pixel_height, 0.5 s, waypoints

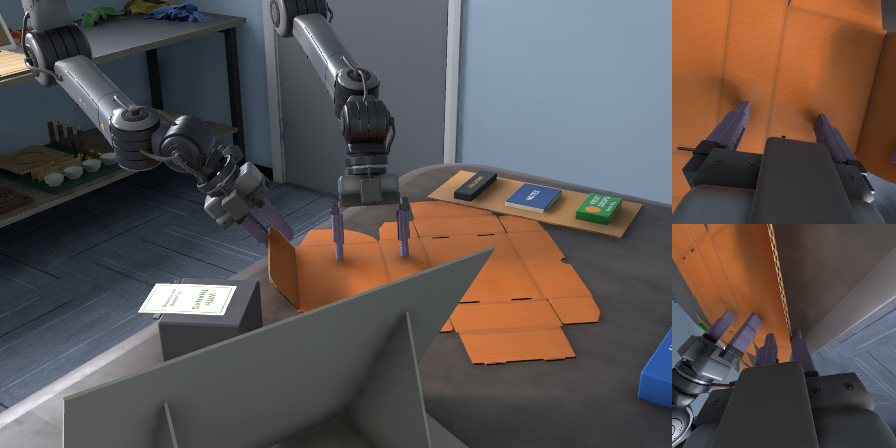R -107 582 1198, 62 79 4, -78 62 -6, 23. L 42 612 1202, 3 91 -42, -100 0 -7, 94. Base. Camera 631, -1 42 91, 100 3 0

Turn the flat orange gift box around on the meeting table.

R273239044500500501477 L366251013502502500501 B500500500
